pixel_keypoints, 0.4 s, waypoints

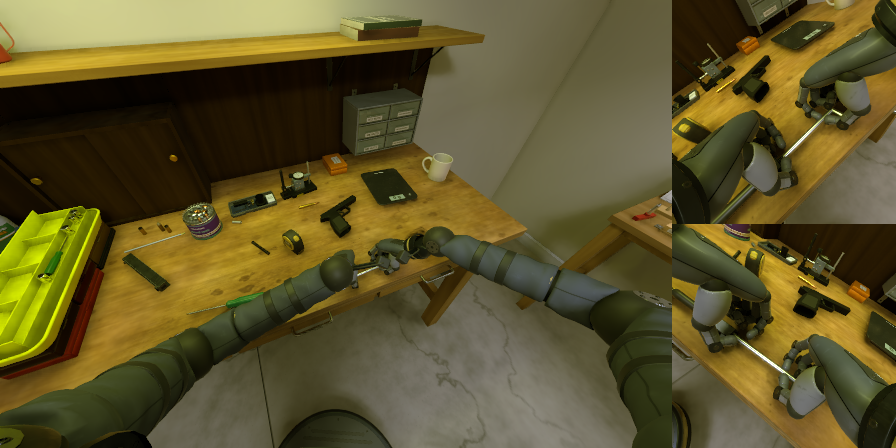R 133 137 732, -20 78 59, -59 -58 56, 0, tips 20 38 103, 21 57 106, 7 43 66, -10 41 59, -21 40 53. L 53 153 704, 25 66 71, 9 71 -69, 8, tips 18 -27 105, 19 -58 108, 6 -44 74, -10 -41 66, -21 -39 60. Head 3 46. Camera 615, 0 -69 -72

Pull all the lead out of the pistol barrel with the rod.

R558523512547569509543563509t499511495i501487492m500501497r500501497l500501498 L508543508516582512516573503t499500501i501505499m500500500r500500499l500500500
